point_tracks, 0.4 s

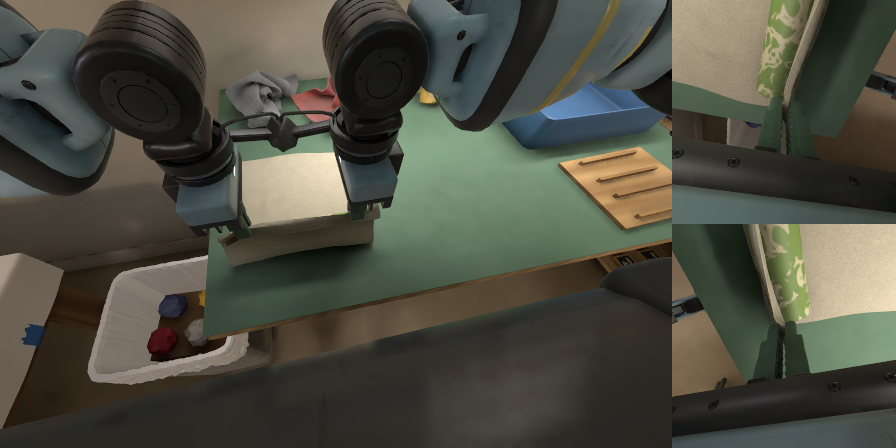R 29 -22 374, 1 53 85, -19 -83 52, 5. L -134 3 358, 0 53 85, 20 83 -52, 7. Base. Head -12 58. Camera 393, 0 -53 -85
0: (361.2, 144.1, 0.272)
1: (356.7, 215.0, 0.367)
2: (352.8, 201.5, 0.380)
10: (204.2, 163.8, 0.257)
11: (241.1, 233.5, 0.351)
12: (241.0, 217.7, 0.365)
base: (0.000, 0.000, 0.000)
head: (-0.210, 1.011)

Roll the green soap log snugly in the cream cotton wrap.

0: (355.7, 138.2, 0.293)
1: (352.7, 205.8, 0.390)
2: (349.4, 194.4, 0.401)
10: (210.4, 156.1, 0.278)
11: (243.6, 223.6, 0.373)
12: (243.3, 208.8, 0.387)
head: (-0.209, 1.010)
